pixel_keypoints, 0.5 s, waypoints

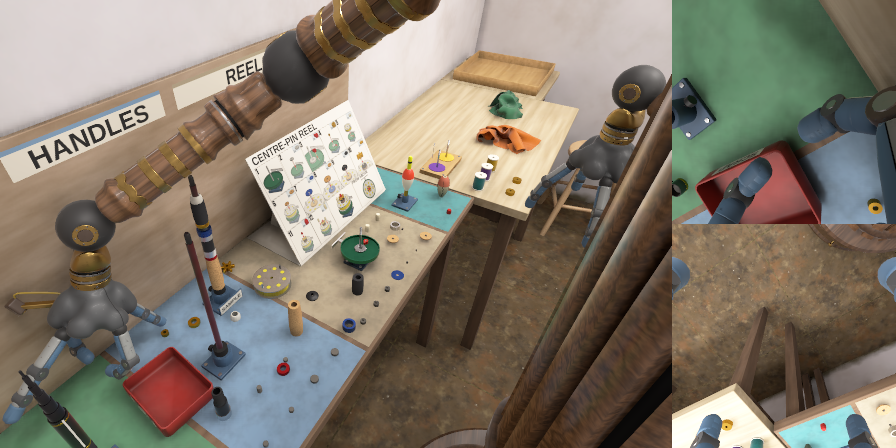R 559 -31 955, 0 78 63, -95 -19 24, 195, tips 0 -110 179, 109 0 179, 0 109 179, -109 0 179. L -430 261 767, -13 92 37, -90 -27 33, 39, tips 0 29 163, 146 0 157, 0 -29 163, -145 0 158. Base. Camera 764, 0 -78 -63

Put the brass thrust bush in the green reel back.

R764410500 L264643521259715518279731521t500499500m500501500r499500499 B500500500
